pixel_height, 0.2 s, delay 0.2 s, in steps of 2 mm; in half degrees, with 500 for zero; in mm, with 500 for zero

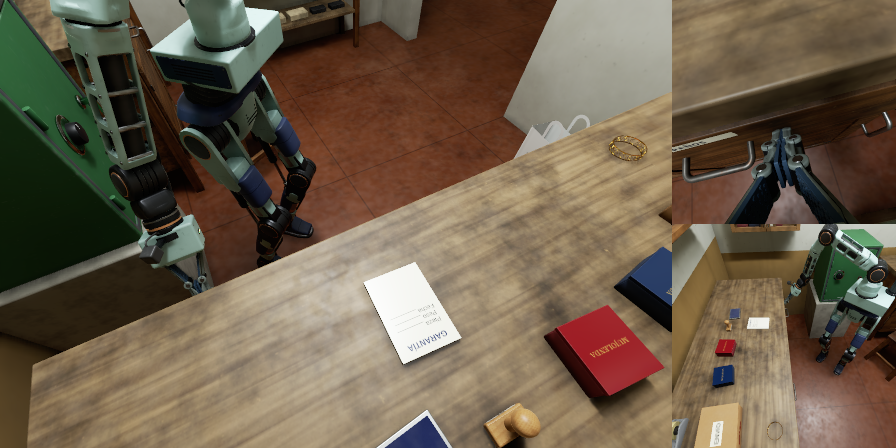R -294 628 240, 23 84 -50, -90 -1 -43, 0. Camera 1418, -3 82 57, 100 4 0

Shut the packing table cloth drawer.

R207310397497501499500
